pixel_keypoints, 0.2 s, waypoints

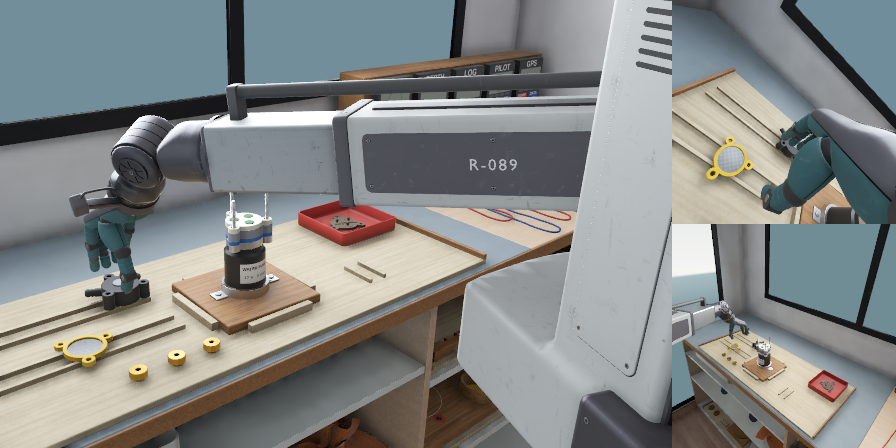R -316 68 981, -2 92 39, -67 -30 68, 70, tips 15 5 122, 21 90 123, 4 90 123, -12 91 120, -28 90 104. Base. Camera 572, 3 -92 -38

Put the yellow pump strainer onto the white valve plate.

R248500495274633499243601491t500500500i500500500m500500500r500500500l500500500 B500500500
